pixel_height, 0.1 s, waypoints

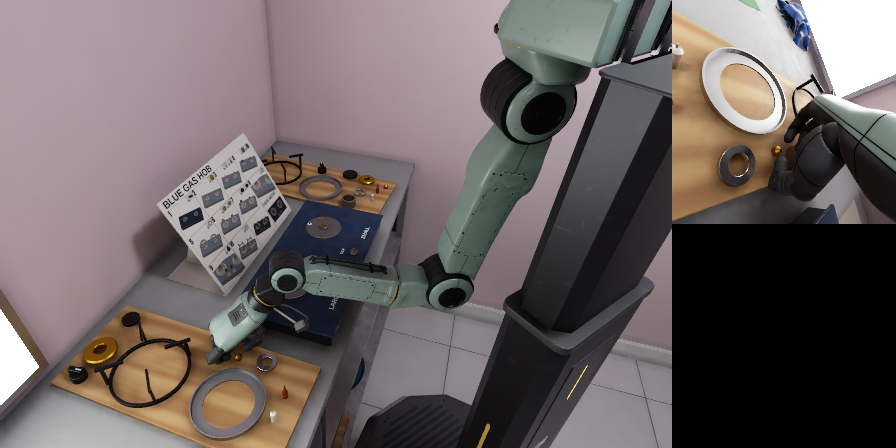R -217 838 613, -13 97 22, -85 0 -53, 14, tips 22 33 129, 24 80 131, 8 52 90, -13 48 80. Base. Camera 865, 1 61 80, 100 -1 0

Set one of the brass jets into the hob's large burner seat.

R236354020500501500501t500500500i500500500m500500500r500500500 B500500500
